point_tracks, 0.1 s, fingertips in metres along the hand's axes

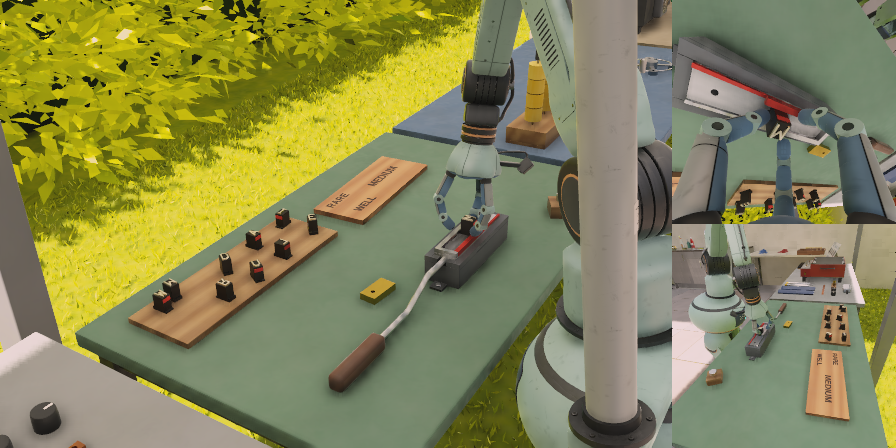R 233 -1 1378, -8 95 29, -55 20 -81, 38, tips 0 -27 147, 23 14 147, -24 13 146. Base. Camera 745, -5 -88 -48
0: (474.1, 157.1, 1.343)
1: (471.7, 219.4, 1.401)
2: (458.3, 225.8, 1.354)
3 thumb: (0.000, -0.027, 0.147)
4 index: (0.023, 0.014, 0.147)
5 middle: (-0.024, 0.013, 0.146)
base: (0.000, 0.000, 0.000)

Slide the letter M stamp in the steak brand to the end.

0: (465.3, 164.1, 1.319)
1: (463.0, 227.3, 1.377)
2: (449.3, 233.9, 1.330)
5 middle: (-0.023, 0.013, 0.146)
